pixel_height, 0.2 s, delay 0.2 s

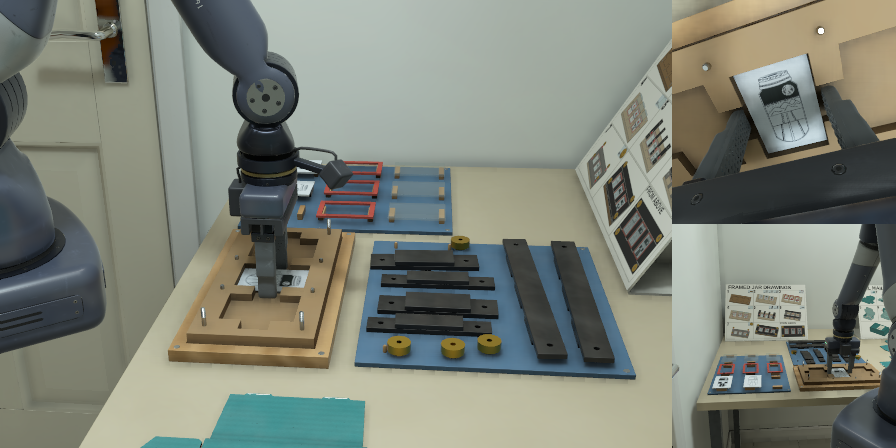R -82 457 909, -1 100 0, -11 0 -99, 64. Base. Camera 480, -1 40 92, 100 2 0

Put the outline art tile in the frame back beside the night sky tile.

R271257041500500500500 B500500500
